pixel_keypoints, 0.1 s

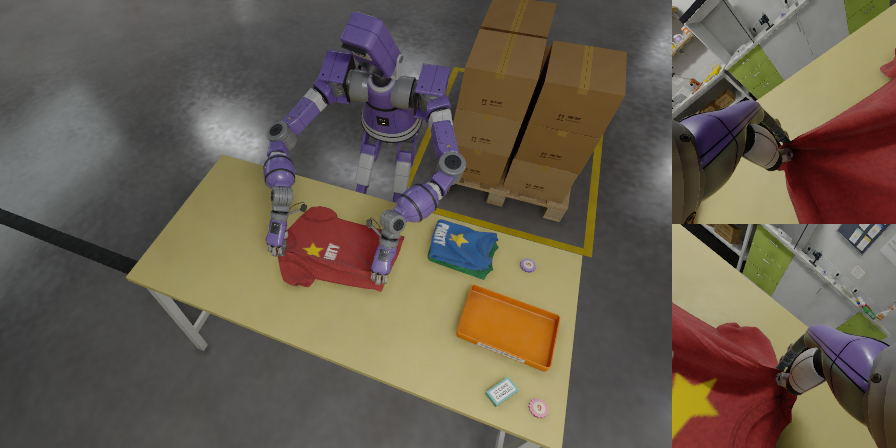R -203 101 1640, 5 60 80, -32 76 -56, 0, tips 17 43 123, 22 58 125, 5 57 126, -13 52 122. L 151 186 1552, 5 61 79, 32 -76 56, 1, tips 18 -43 122, 22 -59 125, 5 -60 125, -13 -55 122. Base. Camera 1432, -5 -59 -80

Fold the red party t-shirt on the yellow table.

R441501489446528488444534488t502526487i498481492m500490495r500501500 L543540487542567485541571489t501475488i498519492m500509496r500501500 B500500500
